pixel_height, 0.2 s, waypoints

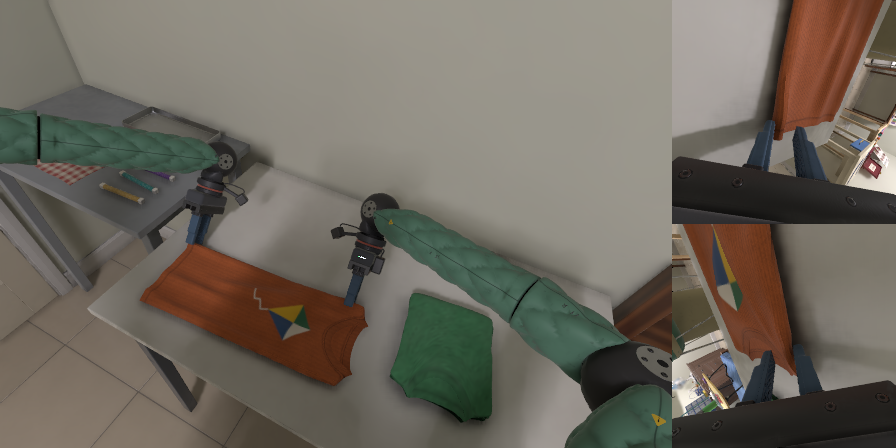R 93 678 426, -25 73 -63, 28 68 68, 24. L -297 677 579, -25 73 -63, -27 -68 -68, 24. Base. Camera 711, 6 71 70, 100 -9 0

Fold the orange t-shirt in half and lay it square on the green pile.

R351292042502500499500 L196233042502500499500 B500500500
